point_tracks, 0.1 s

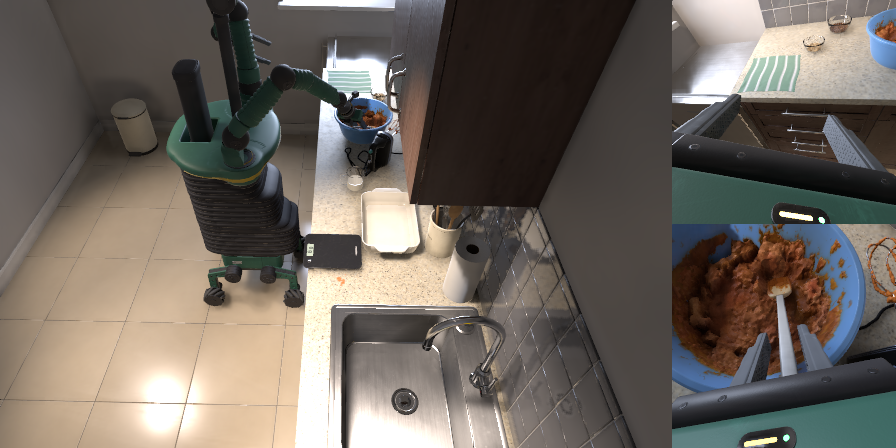R 113 -460 2141, 39 24 89, 86 24 -45, 38. L -345 -870 2312, 83 17 53, 4 93 -36, 110. Base. Camera 2264, 1 -68 -73
0: (349.7, 113.8, 2.034)
1: (353.6, 124.4, 2.153)
2: (364.5, 126.2, 2.128)
10: (245.0, 42.9, 2.248)
11: (266.9, 62.1, 2.289)
12: (267.2, 41.7, 2.336)
base: (0.000, 0.000, 0.000)

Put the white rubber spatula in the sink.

0: (349.8, 113.8, 2.034)
1: (354.1, 124.4, 2.152)
2: (364.2, 126.1, 2.128)
